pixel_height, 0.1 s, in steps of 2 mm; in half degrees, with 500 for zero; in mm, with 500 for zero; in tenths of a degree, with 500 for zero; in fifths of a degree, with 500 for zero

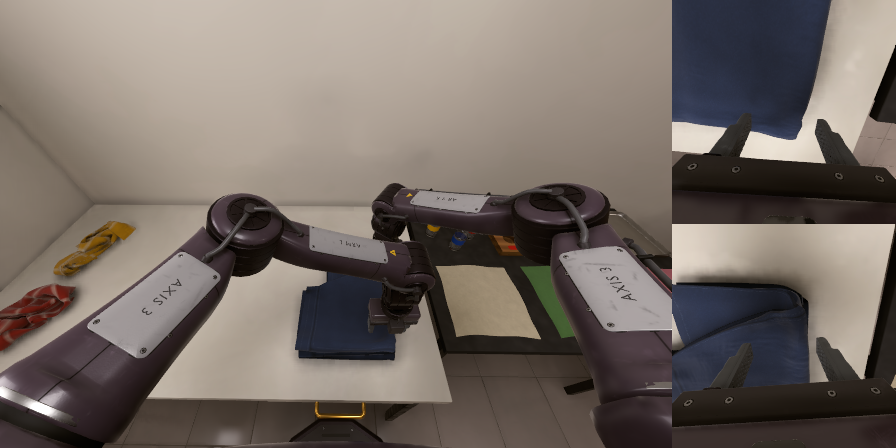R 135 648 427, 0 100 0, 100 0 1, 75. L 134 648 246, 0 100 0, 100 0 2, 75. Base. Head 0 46. Camera 1553, 0 72 69, 100 0 0

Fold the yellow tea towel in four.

R379265463500500500500 L387323463500500500500 B500500500 E500501
